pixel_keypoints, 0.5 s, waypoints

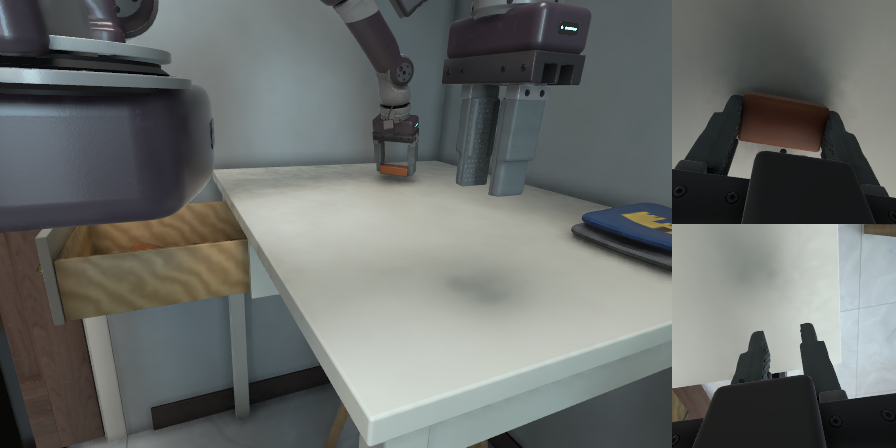R 130 -41 332, -3 95 31, 39 30 -87, 30. L 145 -138 940, 10 83 55, 89 18 -42, 69. Base. Camera 975, 3 -95 -32

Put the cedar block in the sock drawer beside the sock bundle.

R674192499630418500673435500 L485312453499399424474392439 B500500500
